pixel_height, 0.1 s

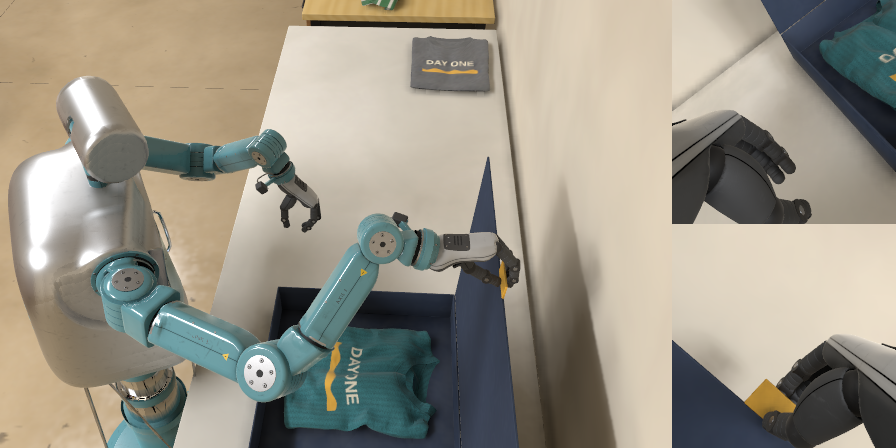R 241 899 765, 58 81 -5, 81 -59 -7, 5, tips 15 37 124, 20 57 124, 4 55 125. L -137 1246 1243, -26 96 -10, -97 -26 1, 28, tips 15 -25 124, 21 -68 125, 4 -69 125. Base. Camera 1434, -2 71 71, 100 3 0

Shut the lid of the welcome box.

R486275535500500500495t501508498i500497499m500496498 L295224187500500500501t500500500i500500500m499499500 B500500500
